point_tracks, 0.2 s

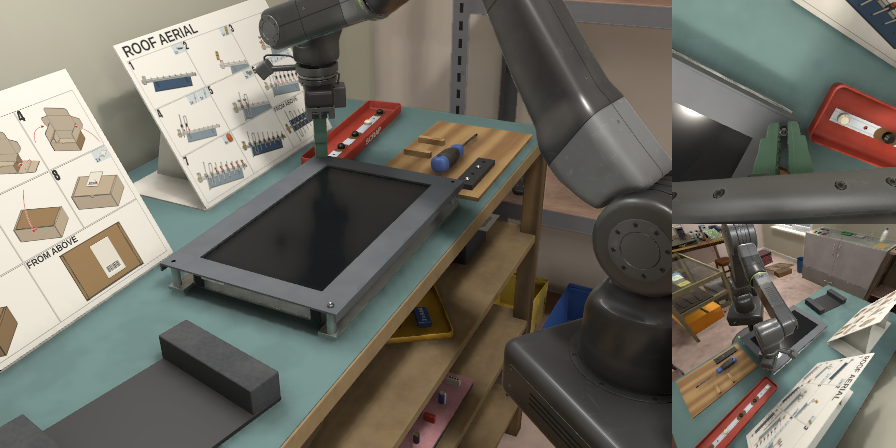R -26 -129 1295, 4 88 46, -7 -46 88, 7. Base. Camera 549, -4 -88 -47
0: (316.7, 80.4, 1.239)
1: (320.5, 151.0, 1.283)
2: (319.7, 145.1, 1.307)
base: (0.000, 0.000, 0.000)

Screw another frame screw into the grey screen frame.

0: (316.6, 80.3, 1.239)
1: (317.2, 150.6, 1.285)
2: (322.8, 145.3, 1.305)
